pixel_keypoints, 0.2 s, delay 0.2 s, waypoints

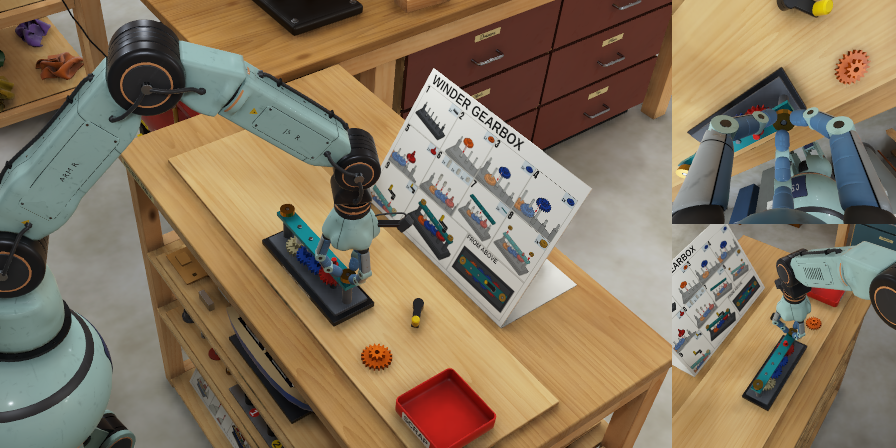R 22 82 1523, -3 72 69, -48 60 -64, 19, tips 0 -18 146, 14 9 145, -17 7 145. Base. Camera 1222, 2 -72 -69

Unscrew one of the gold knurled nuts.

R514495500509564496514575504t500504498i494496496m509498496 B500500500
